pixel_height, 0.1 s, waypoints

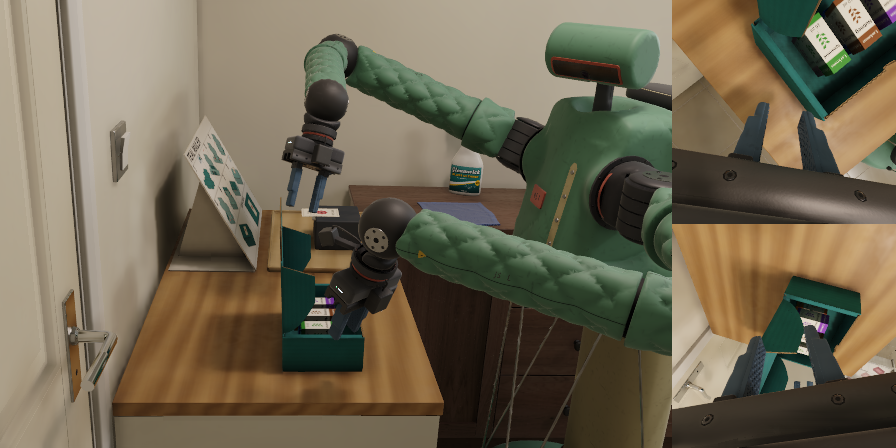R -47 436 1343, -18 89 -42, 86 35 37, 40. L 37 541 1039, -26 92 29, 72 -2 69, 30. Camera 647, 1 33 94, 100 -4 0

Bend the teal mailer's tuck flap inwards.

R294195227512519485500 L342326104501518501500
